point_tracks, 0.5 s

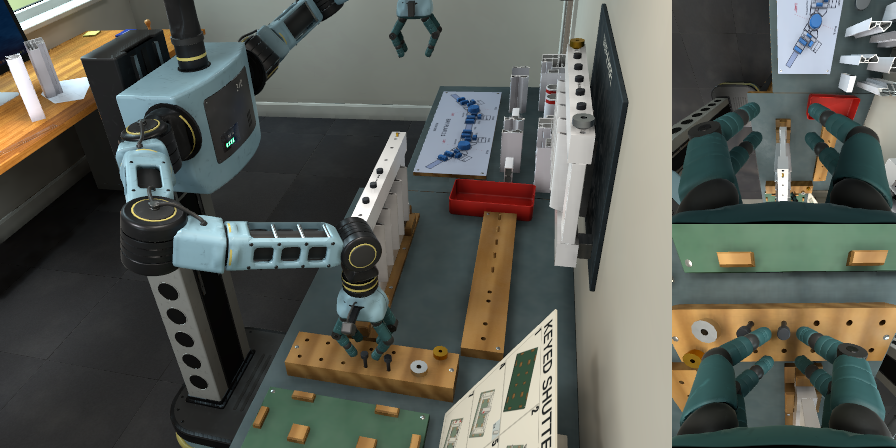R 55 213 1064, 10 82 56, -95 -8 30, 25, tips 18 -21 131, 19 21 131, -19 20 131, -19 -20 131. L 197 -429 1469, 11 83 55, 95 8 -30, 50, tips 18 33 131, 19 -33 131, -19 -33 131, -19 33 131. Base. Camera 834, -10 -82 -56
0: (360.3, 291.8, 0.997)
1: (378.2, 345.0, 1.057)
2: (353.6, 341.5, 1.070)
3: (0.018, -0.021, 0.131)
4: (0.019, 0.021, 0.131)
5: (-0.019, 0.020, 0.131)
6: (-0.019, -0.020, 0.131)
10: (413.4, -2.6, 1.403)
11: (429.3, 47.9, 1.458)
12: (401.2, 48.2, 1.479)
13: (0.018, 0.033, 0.131)
14: (0.019, -0.033, 0.131)
15: (-0.019, -0.033, 0.131)
16: (-0.019, 0.033, 0.131)
base: (0.000, 0.000, 0.000)

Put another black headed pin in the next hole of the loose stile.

0: (360.4, 292.2, 0.999)
1: (374.7, 344.7, 1.061)
2: (357.2, 342.2, 1.070)
3: (0.018, -0.014, 0.131)
4: (0.019, 0.013, 0.131)
5: (-0.019, 0.012, 0.131)
6: (-0.019, -0.012, 0.131)
13: (0.018, 0.033, 0.130)
